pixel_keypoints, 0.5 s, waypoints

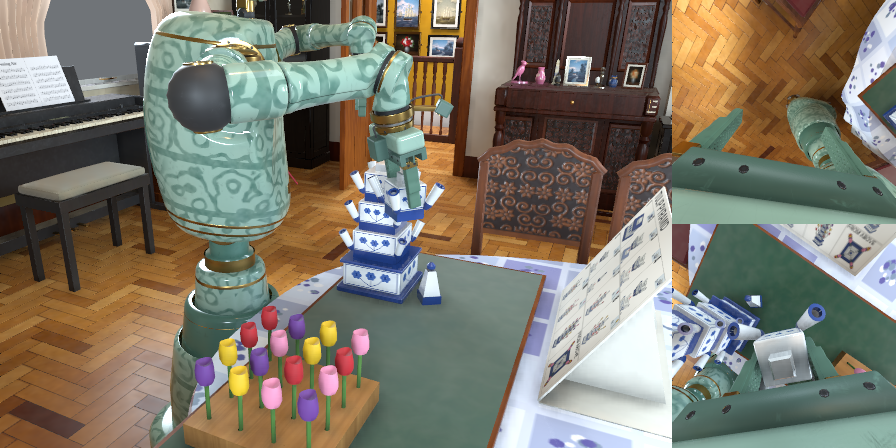R 118 -50 963, 20 87 44, 35 36 -86, 54. L 71 -334 1642, -1 94 34, 4 34 -94, 110. Base. Camera 568, 1 -94 -34

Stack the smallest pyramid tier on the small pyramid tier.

R550283612540372597569379631 L524264500
